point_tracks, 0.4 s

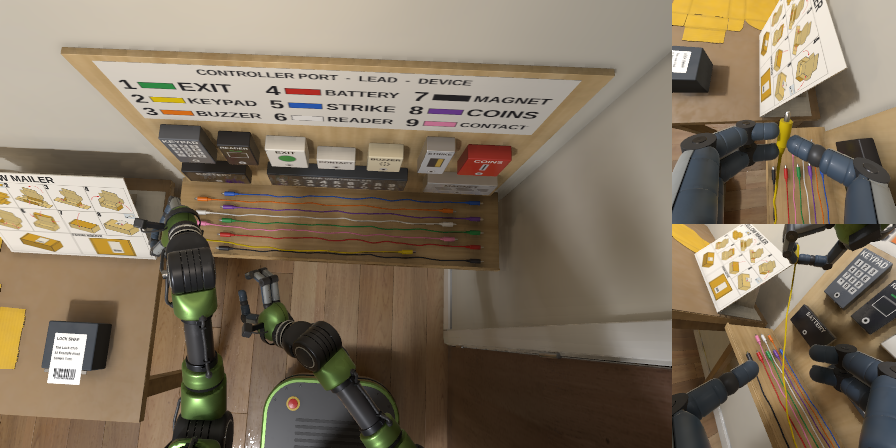R -200 126 1100, -58 -72 38, 47 -68 -56, 48, tips 0 -33 129, 12 32 131, -12 32 131. L -368 7 1048, -59 -2 80, 20 -97 12, 6, tips 0 11 128, 12 -13 131, -12 -12 130. Base. Camera 1268, -2 -22 -98
0: (273.6, 323.3, 1.054)
1: (239.0, 289.6, 1.119)
2: (250.3, 270.5, 1.081)
3: (0.000, -0.033, 0.129)
4: (0.012, 0.032, 0.131)
5: (-0.012, 0.032, 0.131)
10: (179.6, 227.8, 0.951)
11: (161.5, 220.1, 1.049)
12: (158.5, 232.3, 1.046)
13: (0.000, 0.011, 0.128)
14: (0.012, -0.013, 0.131)
15: (-0.012, -0.012, 0.130)
base: (0.000, 0.000, 0.000)

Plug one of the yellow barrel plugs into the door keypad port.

0: (273.6, 323.3, 1.054)
1: (239.0, 289.6, 1.119)
2: (250.2, 270.6, 1.081)
10: (173.7, 230.1, 0.882)
11: (145.7, 217.4, 0.967)
12: (143.0, 228.8, 0.965)
13: (0.000, 0.009, 0.127)
14: (0.012, -0.010, 0.130)
15: (-0.012, -0.010, 0.130)
